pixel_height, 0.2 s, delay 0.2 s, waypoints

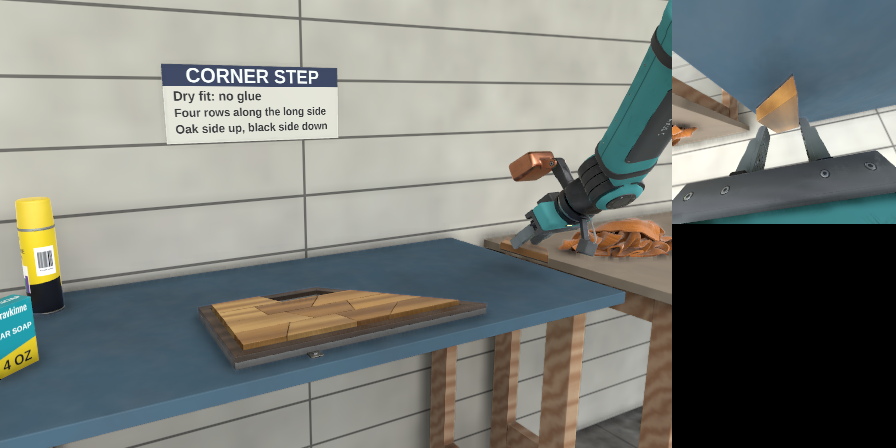R 381 259 1063, -36 63 69, -89 0 -46, 42. Camera 325, 0 20 98, 100 1 0

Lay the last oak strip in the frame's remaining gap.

R485238079498461503488
